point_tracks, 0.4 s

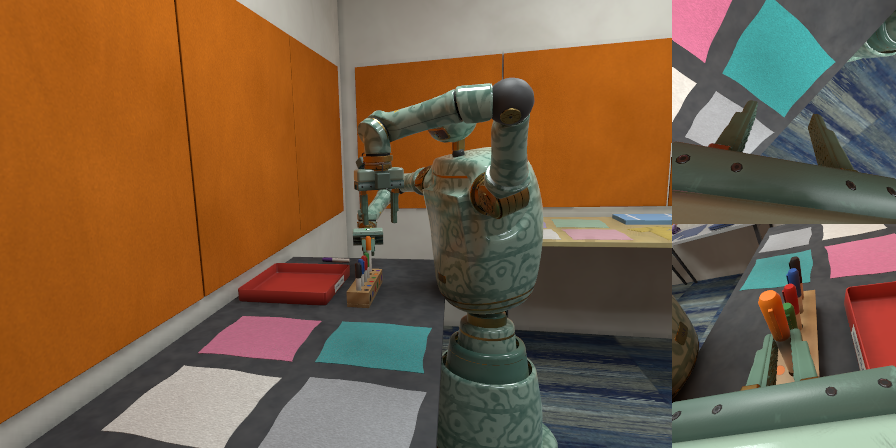R 115 98 1554, -3 54 -84, -100 4 6, 16. L 106 -12 1067, 5 98 19, 98 -8 16, 60. Base. Camera 493, -5 -98 -17
0: (366.8, 232.0, 1.656)
1: (372.9, 250.7, 1.553)
2: (362.6, 251.1, 1.555)
10: (377.3, 168.0, 1.045)
11: (394.7, 216.7, 1.074)
12: (362.8, 219.2, 1.061)
base: (0.000, 0.000, 0.000)

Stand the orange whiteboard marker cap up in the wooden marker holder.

0: (366.7, 233.8, 1.657)
1: (370.6, 252.8, 1.555)
2: (364.8, 253.0, 1.557)
10: (377.3, 168.1, 1.045)
11: (394.6, 216.8, 1.073)
12: (362.7, 219.3, 1.061)
